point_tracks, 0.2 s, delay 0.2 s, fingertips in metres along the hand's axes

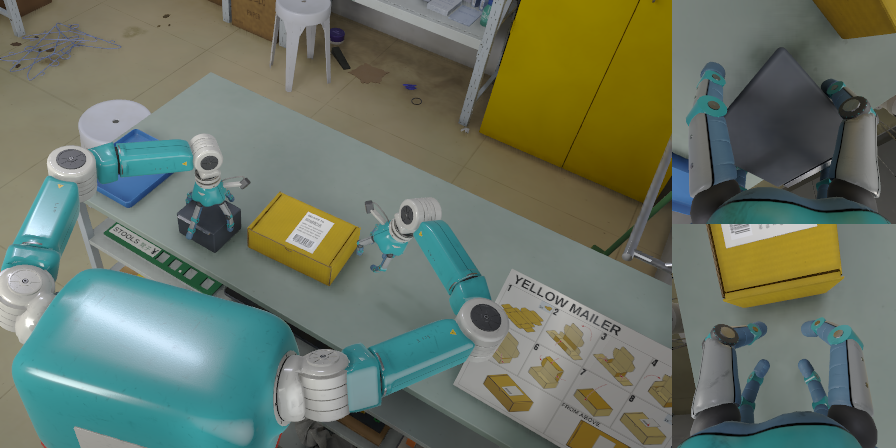R 89 70 1538, -42 43 80, 91 15 40, 53, tips 0 -33 123, 34 0 123, 0 34 123, -34 0 123. L -316 -18 1636, -8 68 73, 84 44 -32, 118, tips 0 58 125, 79 0 120, 0 -73 120, -84 0 118. Base. Camera 2072, 9 -67 -73
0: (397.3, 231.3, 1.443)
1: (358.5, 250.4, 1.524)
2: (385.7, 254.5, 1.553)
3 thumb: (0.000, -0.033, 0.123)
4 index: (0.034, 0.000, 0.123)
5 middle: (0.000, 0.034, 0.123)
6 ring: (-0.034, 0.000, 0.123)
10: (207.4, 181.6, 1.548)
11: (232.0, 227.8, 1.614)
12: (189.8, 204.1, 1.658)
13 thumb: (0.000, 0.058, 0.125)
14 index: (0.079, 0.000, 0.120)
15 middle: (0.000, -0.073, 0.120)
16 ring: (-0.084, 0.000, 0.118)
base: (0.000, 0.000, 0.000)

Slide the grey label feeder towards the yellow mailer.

0: (407.3, 225.5, 1.401)
1: (371.7, 246.1, 1.491)
2: (400.9, 255.9, 1.504)
10: (206.3, 180.8, 1.549)
11: (231.9, 227.7, 1.614)
12: (187.2, 202.2, 1.660)
13 thumb: (0.000, 0.069, 0.125)
14 index: (0.087, 0.000, 0.115)
15 middle: (0.000, -0.074, 0.123)
16 ring: (-0.090, 0.000, 0.114)
